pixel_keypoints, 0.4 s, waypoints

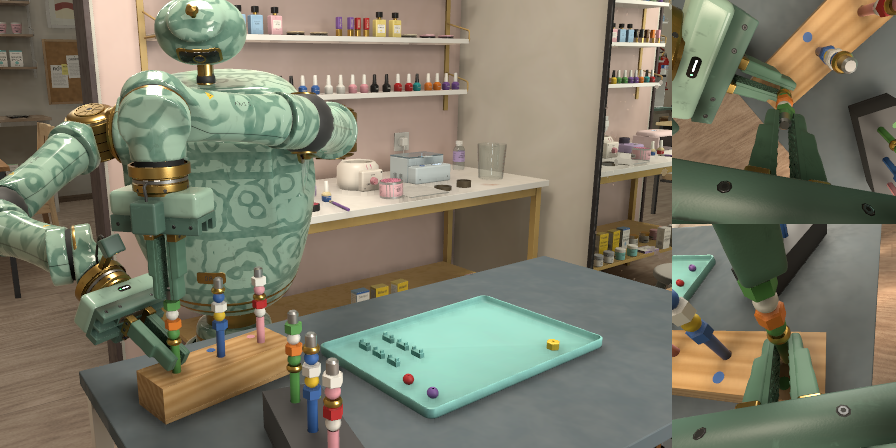R -202 164 801, 74 59 -33, -53 20 -82, 10. L -200 77 774, 1 97 24, 97 5 -25, 11. Base. Camera 410, -1 -97 -23

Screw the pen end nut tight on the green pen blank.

R278606501345690498330701503 L326448501348598493318590507 B500500500
